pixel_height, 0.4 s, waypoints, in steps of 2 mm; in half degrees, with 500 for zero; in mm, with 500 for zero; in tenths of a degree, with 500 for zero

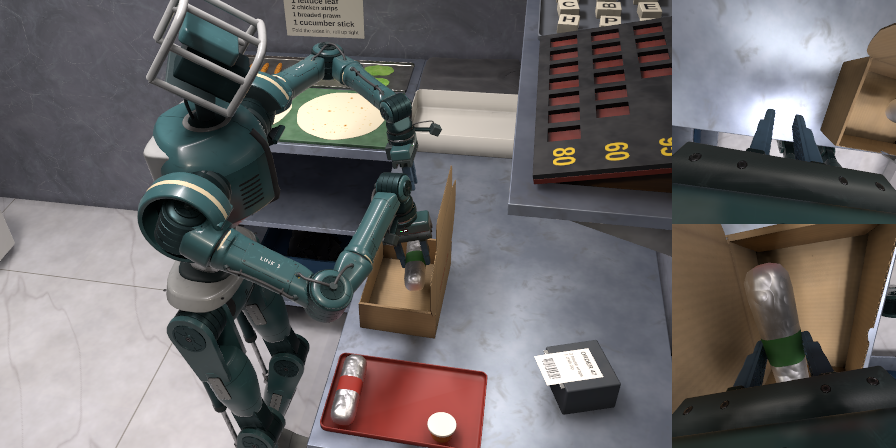R 111 1129 1267, 22 97 -4, -97 23 12, 44. L 124 1102 1533, 18 98 -13, -24 -9 -97, 24. Base. Camera 2128, -4 62 78, 100 6 0

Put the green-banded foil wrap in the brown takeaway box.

R417249500502514497495 L411182513 B500500500
